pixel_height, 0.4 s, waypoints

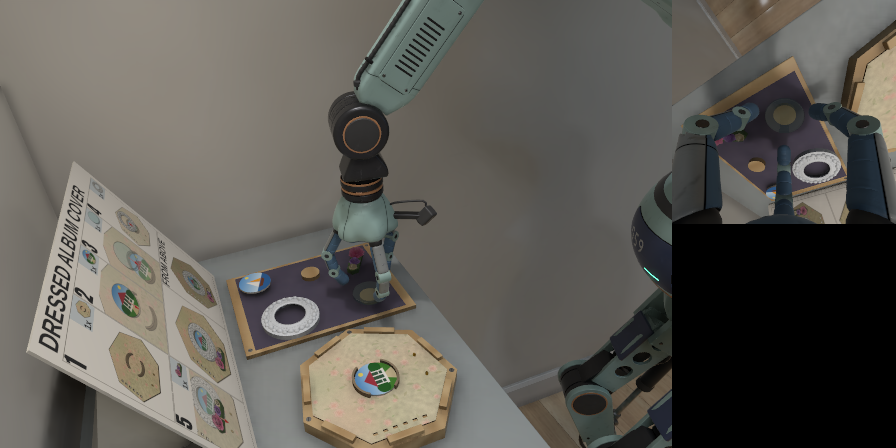R 6 491 651, 0 100 0, -65 0 -76, 64, tips 0 -41 147, 34 20 146, -35 20 146. Base. Camera 539, -5 51 86, 100 9 0

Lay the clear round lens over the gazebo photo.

R368289025500500500497t500502500i499499500m501500500 B500500500
